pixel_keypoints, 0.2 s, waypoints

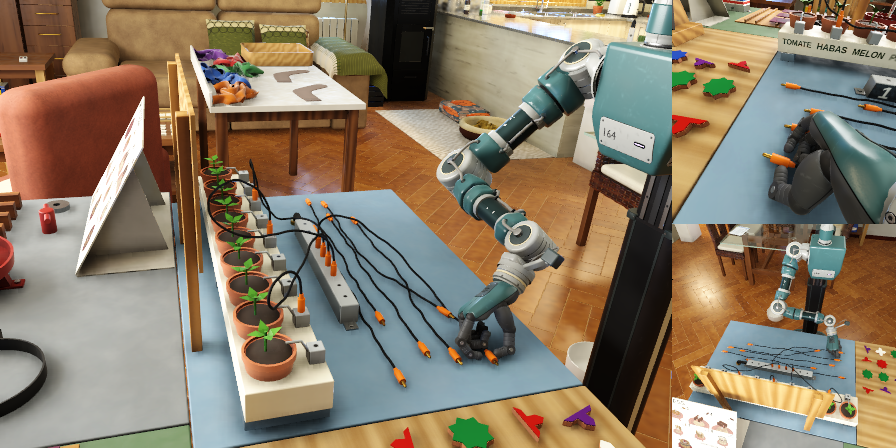R 259 234 990, 4 99 -10, -98 3 -18, 10, tips 18 29 106, 18 65 107, 7 43 74, -10 40 66, -22 39 59. Base. Camera 1414, 5 -91 -42

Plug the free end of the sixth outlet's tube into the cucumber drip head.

R645600501656704500643705502t499505500i500495500m500500500l500500500 B500500500
